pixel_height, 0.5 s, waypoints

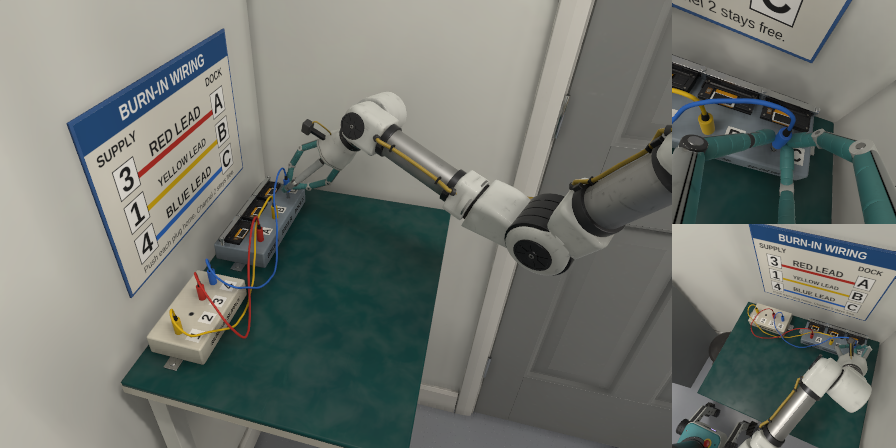R -105 597 931, -65 71 28, 45 5 89, 10, tips 0 -17 199, 8 6 198, -4 6 197. Base. Camera 669, 0 60 80, 100 0 0

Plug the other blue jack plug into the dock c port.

R289183076500500500504t500498500i501501500m497501500 B500500500
